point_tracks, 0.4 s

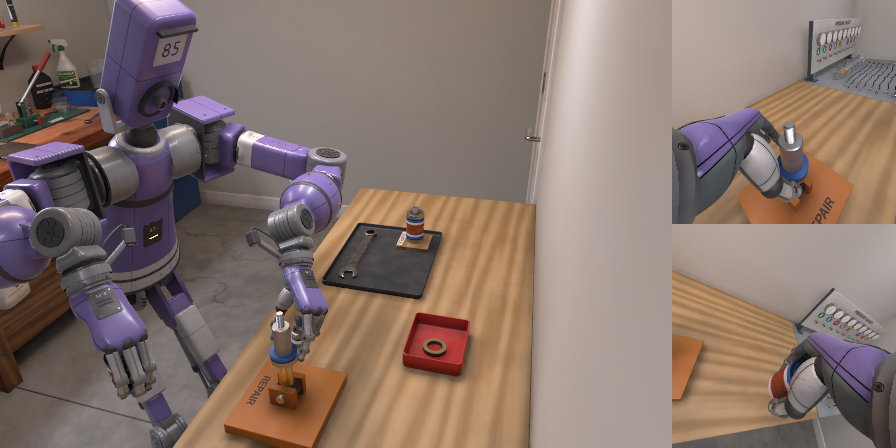R -285 214 772, 2 90 43, 67 30 -68, 41, tips 16 18 124, 20 73 125, 4 75 125, -12 68 122. L -85 214 974, -30 94 13, -66 -31 68, 41, tips 15 -8 124, 15 -85 125, 7 -44 73, -10 -40 65. Base. Camera 775, -4 -89 -45
0: (117.6, 302.5, 0.721)
1: (125.2, 363.5, 0.793)
2: (143.4, 384.6, 0.752)
3: (0.016, 0.018, 0.124)
4: (0.020, 0.073, 0.125)
5: (0.004, 0.075, 0.125)
6: (-0.012, 0.068, 0.122)
10: (307.4, 280.6, 0.958)
11: (277.5, 335.3, 0.995)
12: (298.0, 351.0, 0.953)
13: (0.015, -0.008, 0.124)
14: (0.015, -0.085, 0.125)
15: (0.007, -0.044, 0.073)
16: (-0.010, -0.040, 0.065)
base: (0.000, 0.000, 0.000)

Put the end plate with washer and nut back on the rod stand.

0: (145.0, 289.4, 0.743)
1: (152.0, 352.3, 0.810)
2: (166.4, 367.2, 0.779)
3: (0.017, 0.038, 0.120)
4: (0.020, 0.061, 0.122)
5: (0.005, 0.067, 0.123)
10: (329.7, 258.3, 0.998)
11: (302.1, 311.8, 1.038)
12: (323.1, 325.6, 0.998)
15: (0.007, -0.043, 0.074)
